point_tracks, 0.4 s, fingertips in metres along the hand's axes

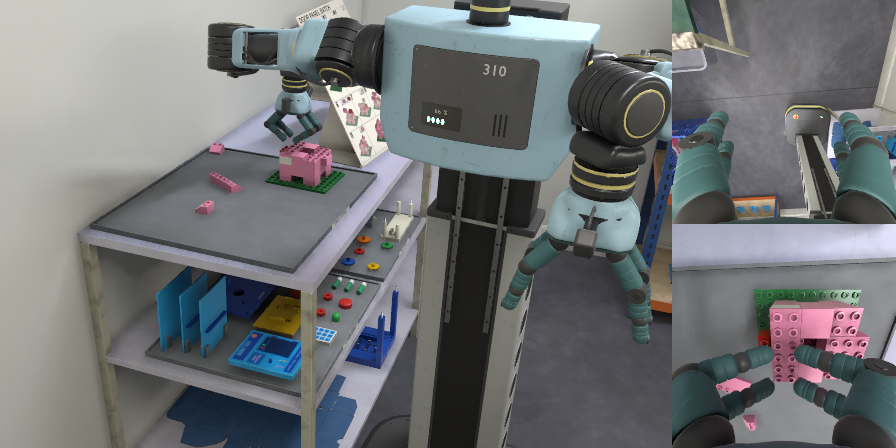R -106 -198 1772, -5 90 43, 92 21 -33, 17, tips 19 -16 109, 19 17 109, -19 17 109, -19 -17 109. L 254 86 762, -2 89 45, -90 -21 37, 112, tips 19 66 131, 19 -66 131, -19 -66 131, -19 66 131. Base. Camera 728, 2 -89 -45
0: (293.1, 94.5, 1.721)
1: (285.0, 141.1, 1.778)
2: (298.5, 143.7, 1.766)
3 thumb: (0.019, -0.016, 0.109)
4 index: (0.019, 0.017, 0.109)
5 middle: (-0.019, 0.017, 0.109)
6 ring: (-0.019, -0.017, 0.109)
10: (596.8, 201.4, 0.707)
11: (513.5, 289.1, 0.786)
12: (642.2, 320.8, 0.737)
13 thumb: (0.019, 0.066, 0.131)
14 index: (0.019, -0.066, 0.131)
15 middle: (-0.019, -0.066, 0.131)
16 ring: (-0.019, 0.066, 0.131)
base: (0.000, 0.000, 0.000)

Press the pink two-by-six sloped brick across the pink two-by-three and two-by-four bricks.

0: (260.7, 93.2, 1.688)
1: (254.7, 142.1, 1.738)
2: (267.6, 142.1, 1.741)
3 thumb: (0.019, -0.013, 0.107)
4 index: (0.019, 0.011, 0.106)
5 middle: (-0.019, 0.010, 0.106)
6 ring: (-0.019, -0.011, 0.106)
10: (596.6, 201.5, 0.707)
11: (513.3, 289.1, 0.786)
12: (641.9, 320.8, 0.737)
